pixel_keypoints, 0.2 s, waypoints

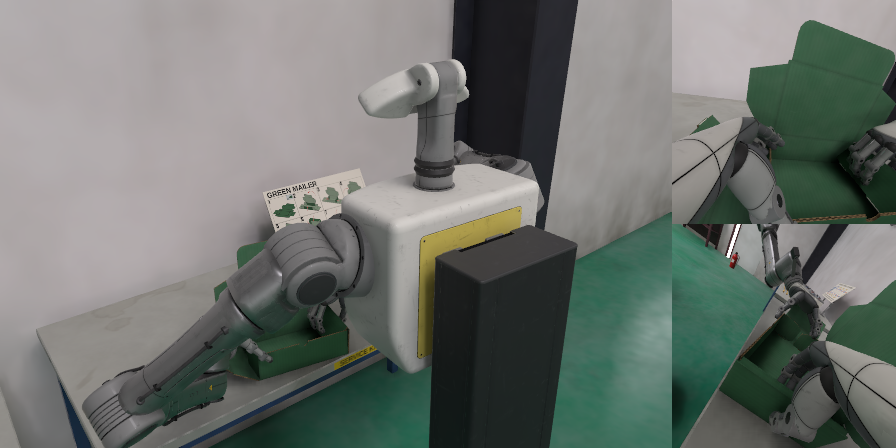R -16 283 1601, -7 94 34, -90 8 -42, 38, tips 14 25 133, 25 78 135, 6 80 135, -11 78 132. L -199 304 1487, 62 39 69, 56 40 -73, 104, tips 8 14 130, 24 -111 134, 8 -116 133, -12 -114 130. Base. Camera 1726, -3 -92 -39

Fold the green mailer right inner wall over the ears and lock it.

R494594499501649499487655504t499511498i499494499m500497499r500498500 L388656500433695500412656500t500497501i500501500m499504502r501506501 B500500500
